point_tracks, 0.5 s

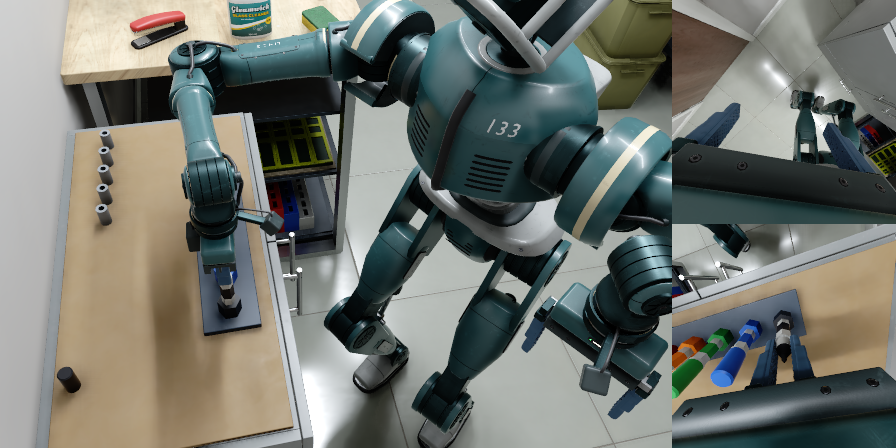R -181 77 969, -5 64 77, 15 76 -63, 18. L 288 182 727, -4 64 77, -71 -56 42, 110. Base. Camera 939, 4 -64 -77
0: (215.2, 222.8, 0.878)
1: (222.7, 261.1, 0.981)
2: (223.5, 280.1, 0.958)
10: (611.4, 322.0, 0.635)
11: (526.7, 338.4, 0.755)
12: (621.3, 409.6, 0.699)
base: (0.000, 0.000, 0.000)

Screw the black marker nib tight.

0: (214.9, 222.8, 0.878)
1: (232.0, 266.7, 0.975)
2: (213.7, 274.5, 0.964)
10: (611.3, 322.0, 0.635)
11: (526.7, 338.4, 0.755)
12: (621.2, 409.6, 0.699)
